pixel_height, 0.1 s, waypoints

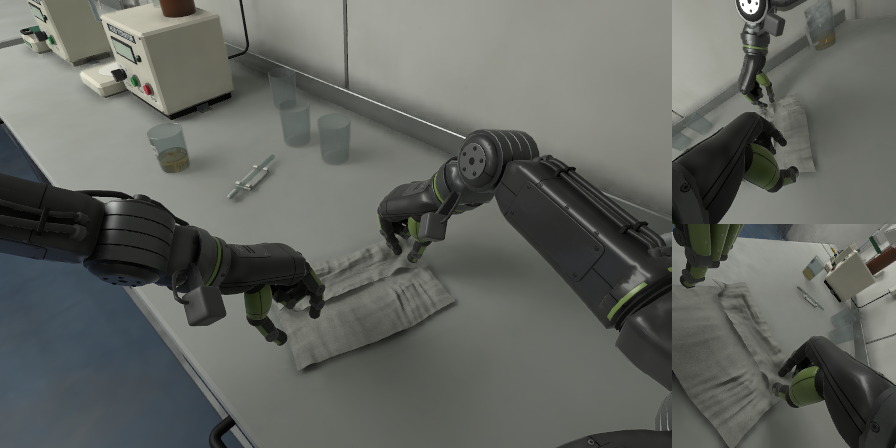R 85 453 459, 7 100 6, -78 1 63, 2, tips 15 34 125, 16 59 125, 6 43 74, -10 40 66, -21 39 59. L -65 432 319, 19 98 -7, -78 11 -62, 21, tips 15 -21 124, 15 -72 125, 7 -43 75, -10 -40 66, -21 -39 59. Camera 489, -3 65 76, 100 4 0

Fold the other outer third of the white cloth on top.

R409247051502501499509t500489499i499511500m500500500r500500499l500500499 L297323055497489500499t499500500i500500500m500500500r500500499l500500500
